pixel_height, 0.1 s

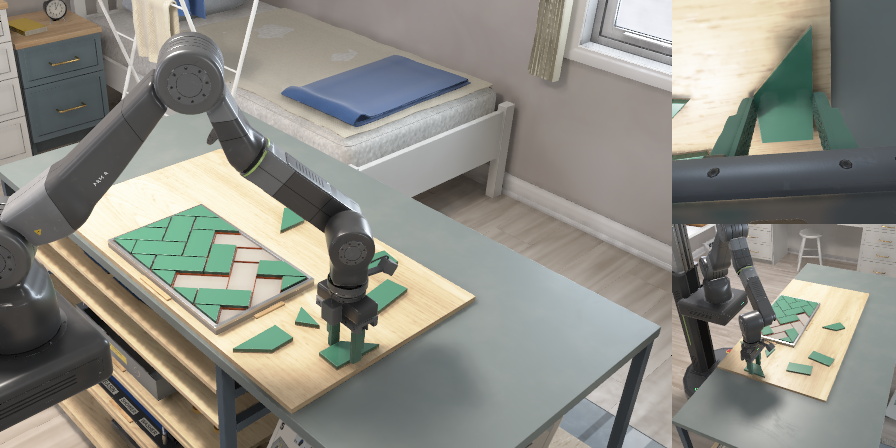R 44 939 1122, 0 100 0, 64 0 -76, 49. Base. Camera 970, 2 52 85, 100 -3 0

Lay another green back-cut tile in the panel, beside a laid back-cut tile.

R343343035500500500495 B500500500
